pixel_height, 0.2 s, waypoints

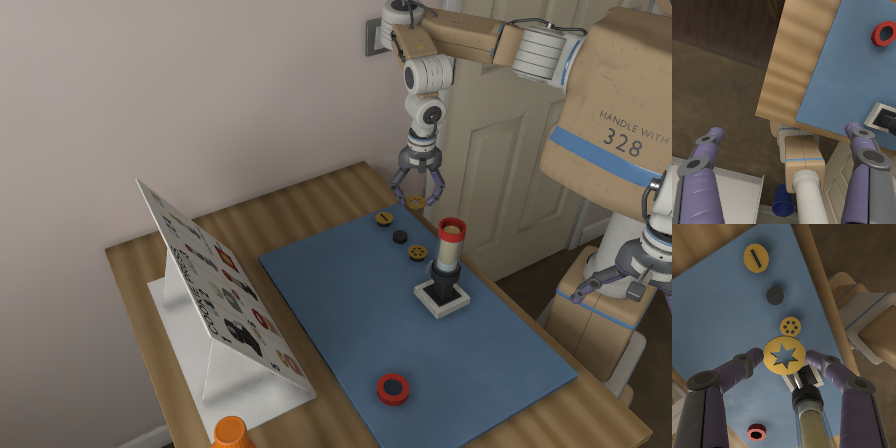R 169 791 994, 0 100 -1, 100 0 1, 43, tips 0 -30 146, 0 30 146. L 417 650 527, 0 100 0, -76 0 65, 126, tips 0 75 146, 0 -74 147. Base. Camera 978, -1 65 76, 100 2 0

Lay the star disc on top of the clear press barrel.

R426197225501490499485t500504499i500494498 L626319328500500500500 B500500500
